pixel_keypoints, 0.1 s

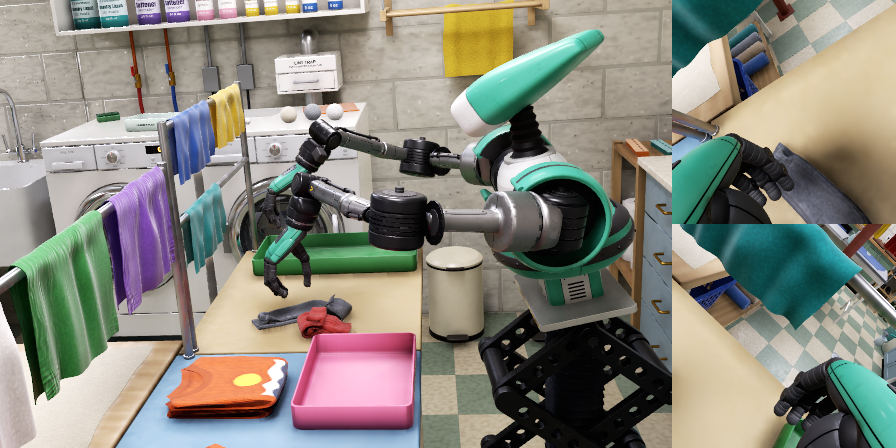R -113 -6 1833, 8 96 28, -100 9 -4, 33, tips 15 23 124, 21 71 125, 4 71 125, -13 71 121, -27 73 109. L -88 130 1661, 32 90 28, 94 -33 -3, 36, tips 15 -21 125, 21 -72 126, 4 -72 126, -12 -72 121, -28 -74 109. Base. Camera 675, -8 -95 -29

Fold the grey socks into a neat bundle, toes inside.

R446421500464493500439496500t500500500i500500500m500500500l499500500 L429519496456589501435601497t500500500i500501500m500500500r500500500l500500500 B500500500
